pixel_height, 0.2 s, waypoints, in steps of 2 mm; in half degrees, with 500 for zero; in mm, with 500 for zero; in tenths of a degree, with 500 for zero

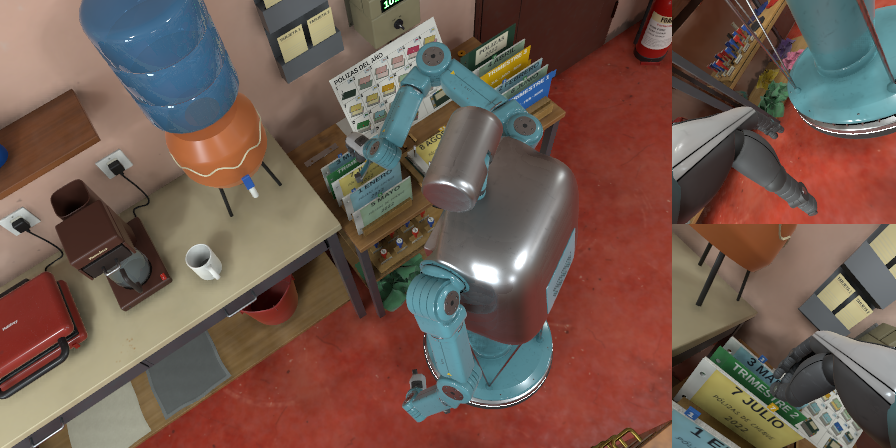R -174 1370 983, -15 96 22, -52 -27 81, 6, tips 15 36 124, 21 57 125, 4 57 125. L -44 1921 385, 1 99 -14, 7 -14 -99, 96, tips 15 12 123, 21 -106 124, 4 -106 125. Base. Camera 2327, -15 87 48, 99 17 0

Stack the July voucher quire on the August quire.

R357159469503500503495t500505499i500498499m500499499 L420393203t500500500 B500500500
